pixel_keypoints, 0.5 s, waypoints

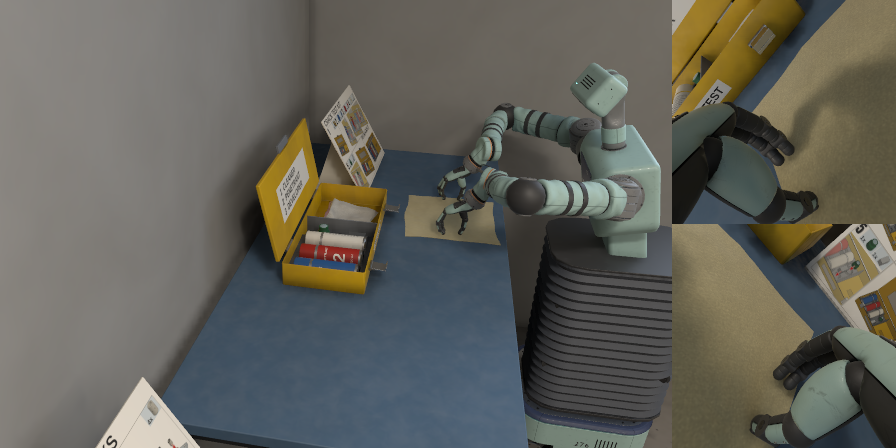R 386 -91 2071, -2 87 49, -98 -11 15, 35, tips 13 15 104, 17 63 105, 3 64 105. L 350 20 1871, -2 88 48, 98 11 -15, 36, tips 13 -15 104, 17 -64 105, 3 -64 105. Base. Camera 946, 2 -87 -49

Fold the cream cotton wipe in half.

R618410501620460501606458500t500500500i500500500m500500500 L618457501621511501606509500t500500500i500500500m500500500 B500500500
